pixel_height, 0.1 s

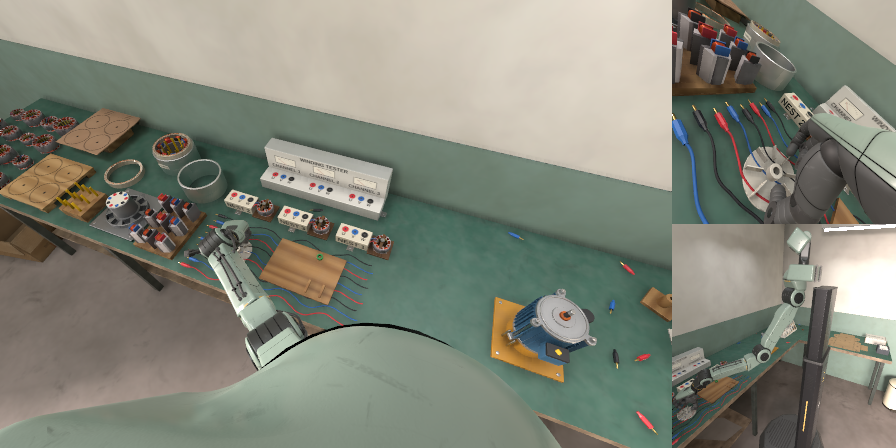R -341 897 544, 0 100 4, -7 -4 100, 32, tips 22 21 131, 21 92 133, 8 52 89, -13 48 80. Base. Head 19 54. Camera 923, 0 81 58, 100 0 0

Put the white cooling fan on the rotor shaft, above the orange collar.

R237249009500500500499t500500500i500500500m500500500r500500499 B500500500 E499500
